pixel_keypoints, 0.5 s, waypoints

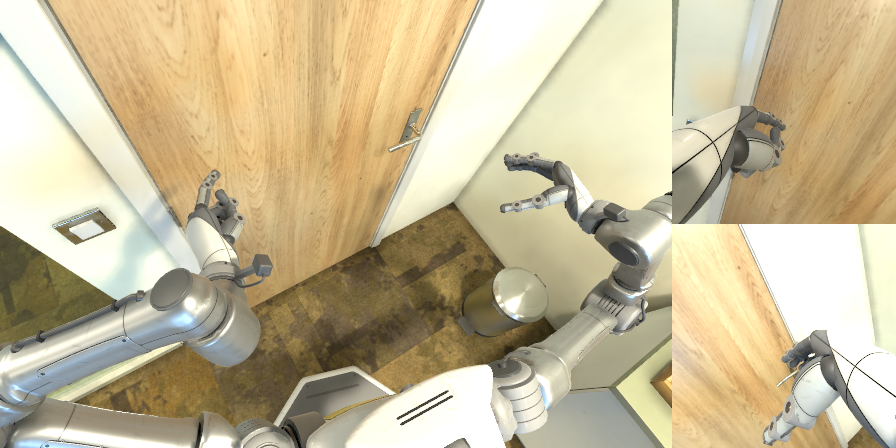R 352 -83 766, -87 -4 48, 26 -88 40, 95, tips 10 -4 134, 25 106 136, 6 107 135, -11 107 131. L -155 -31 639, 33 -42 84, 81 59 -2, 0, tips 27 -86 101, 31 -119 131, 5 -44 71, -11 -41 63. Camera 1886, 10 -45 -89

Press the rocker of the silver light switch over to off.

R698411594637440627641391581t504519500i500481499m500479500r500479500 L318548554364518565356506561t500501501i500499499m500501499r500500500
